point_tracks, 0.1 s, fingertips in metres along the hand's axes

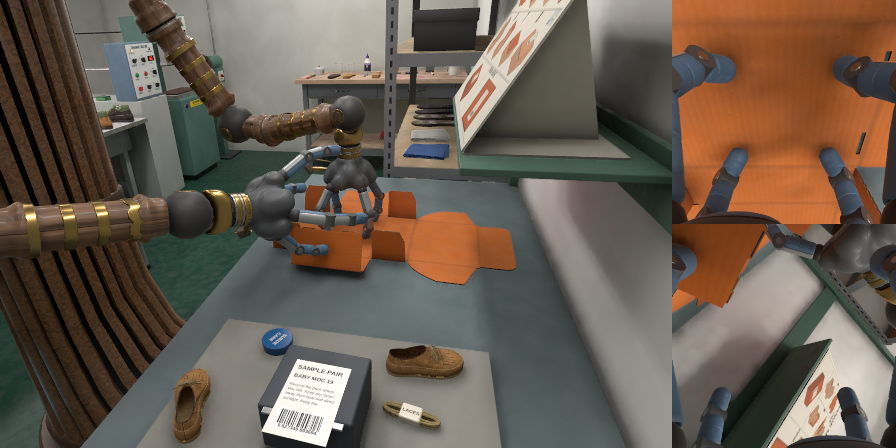R -19 -45 850, 80 -10 59, 12 -94 -32, 191, tips 0 -106 179, 104 0 179, 0 105 179, -105 0 179. L 41 -5 1101, 4 90 43, -48 -36 80, 121, tips 0 70 179, 70 0 179, 1 -70 179, -70 0 179. Base. Camera 500, -4 -90 -44
0: (273.8, 205.7, 0.779)
1: (320.4, 248.4, 0.884)
2: (331.9, 149.7, 0.815)
3 thumb: (0.000, -0.106, 0.179)
4 index: (0.104, 0.000, 0.179)
5 middle: (0.000, 0.105, 0.179)
6 ring: (-0.105, 0.000, 0.179)
10: (349.1, 178.1, 1.048)
11: (337.4, 211.9, 1.157)
12: (364.6, 231.1, 1.044)
13 thumb: (0.000, 0.070, 0.179)
14 index: (0.070, 0.000, 0.179)
15 middle: (0.001, -0.070, 0.179)
16 ring: (-0.070, 0.000, 0.179)
base: (0.000, 0.000, 0.000)

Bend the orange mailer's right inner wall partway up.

0: (268.1, 213.9, 0.755)
1: (316.9, 255.6, 0.861)
2: (328.0, 155.8, 0.791)
3 thumb: (0.000, -0.105, 0.179)
4 index: (0.105, 0.000, 0.179)
10: (348.4, 184.7, 1.053)
11: (336.6, 217.6, 1.161)
12: (363.4, 237.6, 1.049)
14 index: (0.074, -0.003, 0.181)
15 middle: (0.000, -0.070, 0.180)
16 ring: (-0.067, -0.004, 0.181)
